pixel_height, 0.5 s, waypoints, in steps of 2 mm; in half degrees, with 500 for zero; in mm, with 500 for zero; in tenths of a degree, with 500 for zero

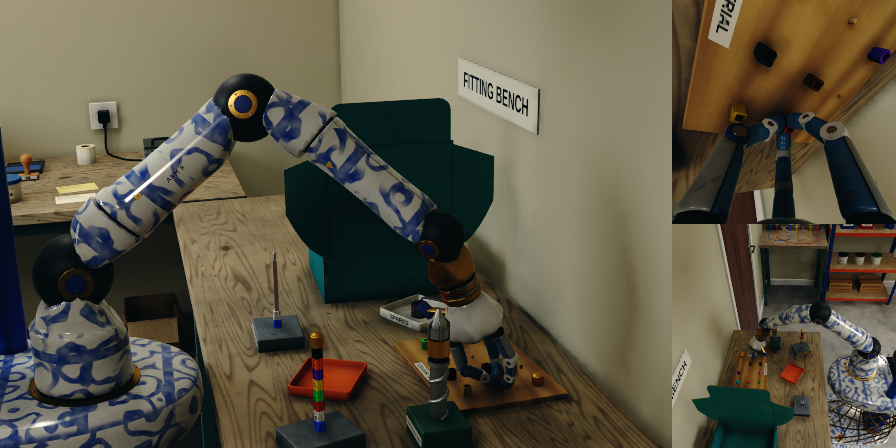R 222 671 1374, 36 93 11, 89 -38 24, 8, tips 0 -8 147, 12 6 147, -13 7 148. Base. Camera 1554, -1 30 96, 100 3 0

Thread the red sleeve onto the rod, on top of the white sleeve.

R471323479501502499496t500500500i497499499m504499499 B500500500
